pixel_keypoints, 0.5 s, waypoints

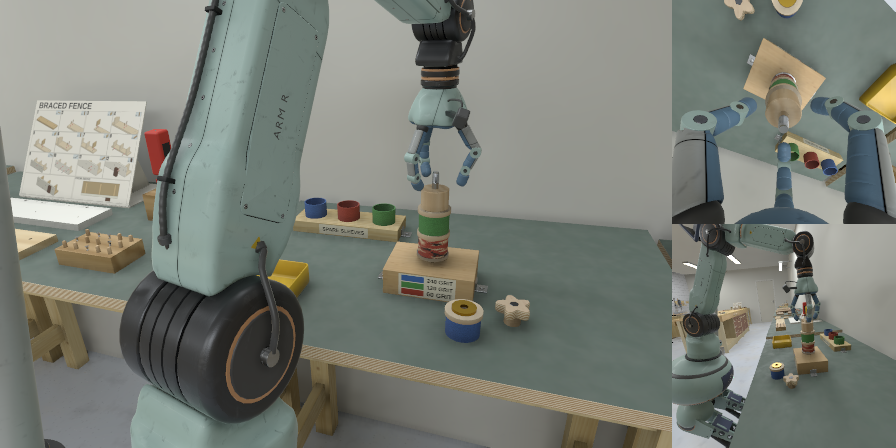R 171 -82 792, 4 92 40, -94 -10 33, 70, tips 0 -43 147, 37 21 147, -37 22 147. Base. Camera 458, -5 -92 -40

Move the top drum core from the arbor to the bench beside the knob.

R601344512613448519582445504t500521500i483491500m516491500
